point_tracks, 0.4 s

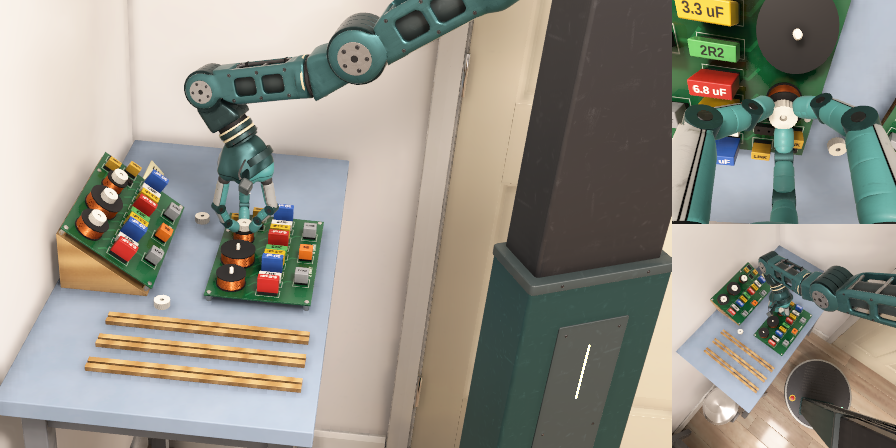R -157 -5 1716, -7 85 53, -90 -28 33, 20, tips 0 -18 152, 15 9 152, -16 9 152. Base. Camera 949, 7 -85 -52
0: (244.7, 158.0, 1.652)
1: (253.3, 223.3, 1.709)
2: (233.0, 216.7, 1.722)
3: (0.000, -0.018, 0.152)
4: (0.015, 0.009, 0.152)
5: (-0.016, 0.009, 0.152)
base: (0.000, 0.000, 0.000)

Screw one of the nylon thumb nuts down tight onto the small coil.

0: (244.9, 158.0, 1.653)
1: (244.3, 223.8, 1.706)
2: (242.0, 216.3, 1.726)
3: (0.000, -0.010, 0.148)
4: (0.005, 0.002, 0.146)
5: (-0.006, 0.002, 0.147)
